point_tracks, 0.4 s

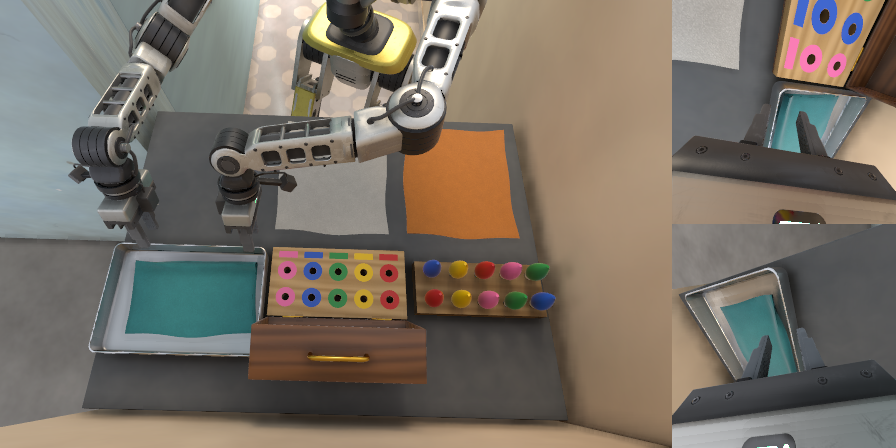R -379 18 725, -3 67 74, 2 -74 67, 36. L -172 26 728, -4 67 74, -2 74 -67, 37. Base. Camera 1561, 2 -37 -93
0: (122.5, 187.5, 0.636)
1: (141.2, 242.8, 0.706)
2: (151.6, 221.5, 0.744)
10: (240.2, 192.3, 0.639)
11: (247.1, 246.9, 0.709)
12: (252.1, 225.4, 0.747)
base: (0.000, 0.000, 0.000)

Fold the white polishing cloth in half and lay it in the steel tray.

0: (164.4, 164.2, 0.649)
1: (180.4, 218.9, 0.727)
2: (189.3, 192.0, 0.768)
10: (278.7, 169.1, 0.651)
11: (283.0, 222.8, 0.729)
12: (286.3, 195.9, 0.769)
